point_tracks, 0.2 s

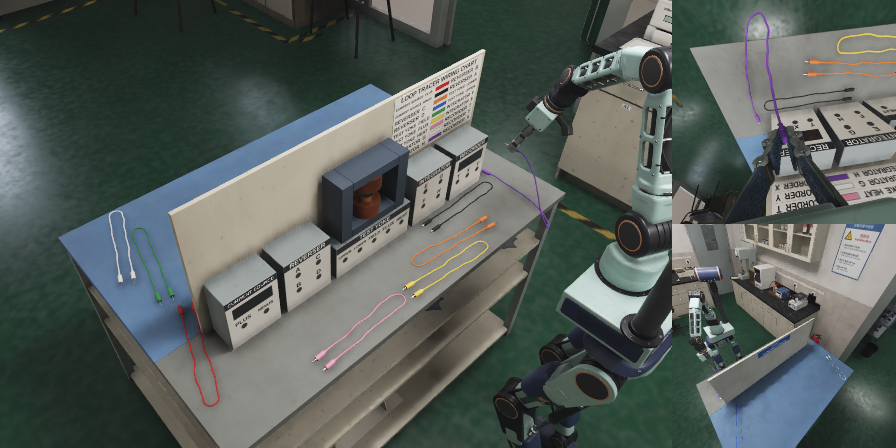R 542 -241 1727, -31 48 82, -64 54 -55, 11. Base. Camera 2096, 0 -71 -70
0: (538.3, 118.3, 1.628)
1: (516.7, 140.9, 1.736)
2: (511.9, 145.6, 1.718)
base: (0.000, 0.000, 0.000)

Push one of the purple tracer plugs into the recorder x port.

0: (524.4, 132.9, 1.662)
1: (505.4, 156.4, 1.765)
2: (502.2, 159.5, 1.755)
